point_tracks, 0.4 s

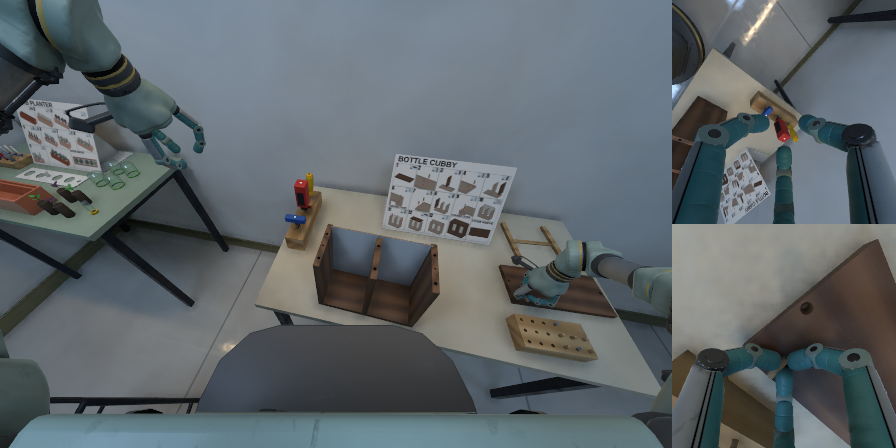R 619 237 739, 0 66 75, 98 -15 12, 9, tips 0 -12 132, 11 6 133, -11 7 133. L -322 -151 473, 0 39 92, -88 -44 19, 36, tips 0 26 147, 23 -13 147, -23 -13 147. Base. Head 0 49. Camera 729, 0 -66 -75
0: (548.9, 277.6, 0.648)
1: (519.0, 295.7, 0.737)
2: (526.7, 294.1, 0.740)
3: (0.000, -0.012, 0.132)
4: (0.011, 0.006, 0.133)
5: (-0.011, 0.007, 0.133)
10: (136.4, 100.4, 0.363)
11: (172.9, 146.3, 0.479)
12: (192.7, 156.5, 0.468)
13: (0.000, 0.026, 0.147)
14: (0.023, -0.013, 0.147)
15: (-0.023, -0.013, 0.147)
base: (0.000, 0.000, 0.000)
head: (0.001, 0.851)

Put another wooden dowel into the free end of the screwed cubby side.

0: (548.8, 277.8, 0.649)
1: (520.2, 295.6, 0.738)
2: (525.5, 294.5, 0.740)
3: (0.000, -0.010, 0.131)
4: (0.006, 0.004, 0.130)
5: (-0.008, 0.004, 0.130)
10: (136.5, 100.4, 0.363)
11: (172.9, 146.3, 0.479)
12: (193.0, 156.5, 0.468)
13: (0.000, 0.027, 0.147)
15: (-0.022, -0.013, 0.147)
